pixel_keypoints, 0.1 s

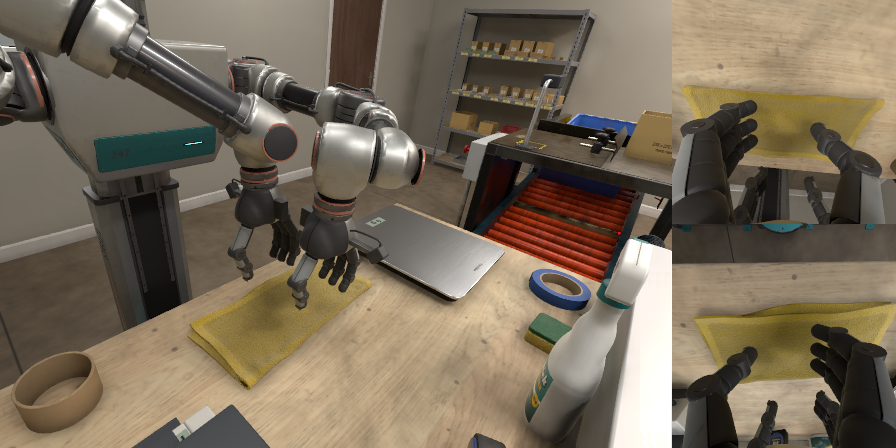R -127 68 622, -2 91 42, 62 -32 72, 62, tips 0 -41 145, 23 39 147, 0 39 147, -23 39 147. L -29 106 571, -16 84 52, -62 32 -72, 62, tips 0 41 145, 23 -39 146, 0 -39 147, -23 -39 147. Camera 445, 8 -88 -46

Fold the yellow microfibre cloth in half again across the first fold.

R426462505411569501448541507t500500500i500500500m500500500r500500500 L492504499463613495497577502t500500500i500500500m500500500r500500500
